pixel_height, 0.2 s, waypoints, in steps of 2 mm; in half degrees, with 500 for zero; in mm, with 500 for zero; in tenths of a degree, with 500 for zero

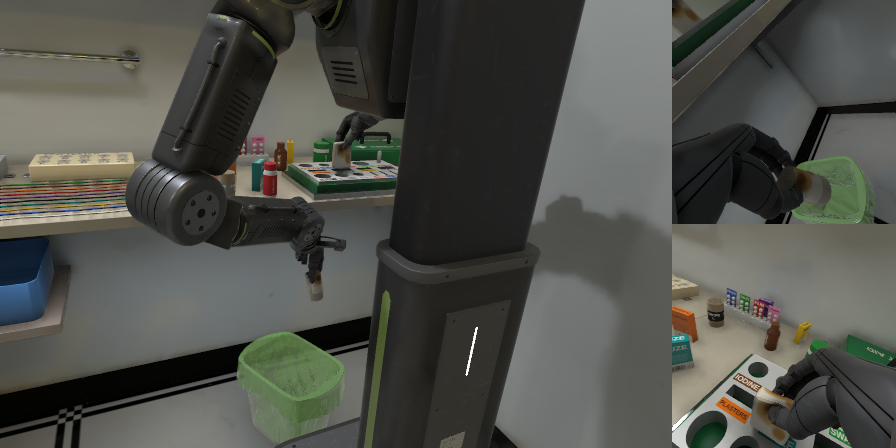R 31 200 1113, -37 90 -22, -50 1 87, 4, tips 13 31 103, 20 47 105, 6 47 104, -8 34 48, -18 34 44. L -18 447 868, 1 100 9, -13 9 -99, 16, tips 13 -24 105, 20 -53 105, 5 -52 105, -8 -34 54, -17 -33 49. Base. Camera 1107, 2 35 94, 100 -7 0

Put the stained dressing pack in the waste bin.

R338144460497482501496t501508497i499496499m500496498r500500500l500501499 L312274330500502500499t500498500i500499499m500499500r500500499l500500500 B500500500
